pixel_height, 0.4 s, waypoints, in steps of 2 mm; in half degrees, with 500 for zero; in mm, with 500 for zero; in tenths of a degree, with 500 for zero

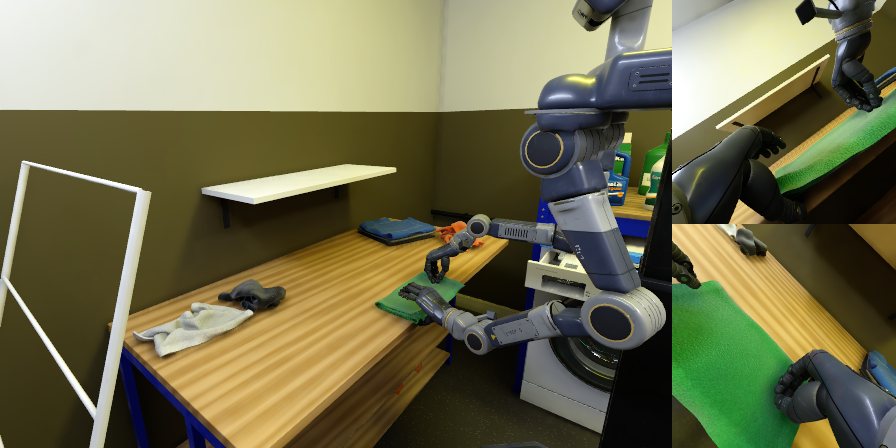R 329 530 1119, -4 100 2, -89 -4 45, 0, tips 15 42 123, 21 54 125, 4 53 125, -13 50 122, -27 51 110. L 219 528 934, -44 59 67, 33 80 -50, 80, tips 15 1 124, 21 -95 126, 4 -94 126, -13 -95 121, -27 -96 107. Base. Camera 1354, -1 28 96, 100 3 0

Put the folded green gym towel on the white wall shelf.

R435279412t500499500i500500500m500500500r500500500l500500500 L414304416502500501499t500500500i500502500m500502500r500503500l500502501
